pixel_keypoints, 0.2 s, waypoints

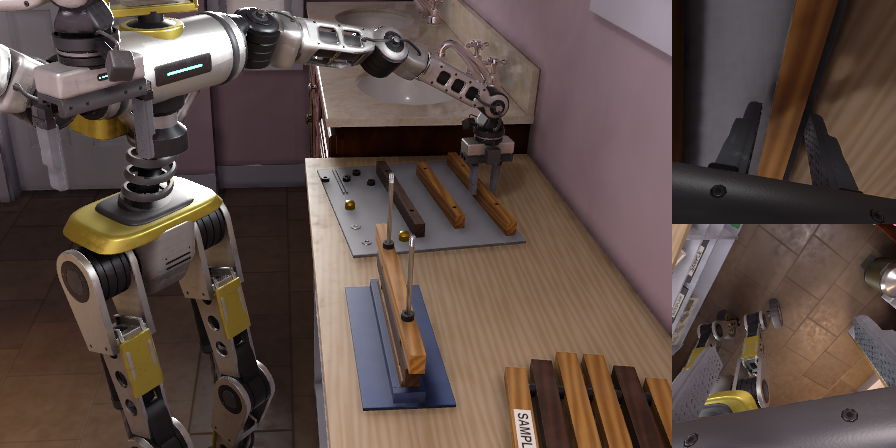R -269 -72 884, -1 89 46, -62 35 -70, 110. L 345 -84 1789, -1 89 46, 98 -7 17, 37. Base. Camera 778, 1 -89 -46

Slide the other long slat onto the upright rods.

R254255500 L650377501656447501633449501 B500500500
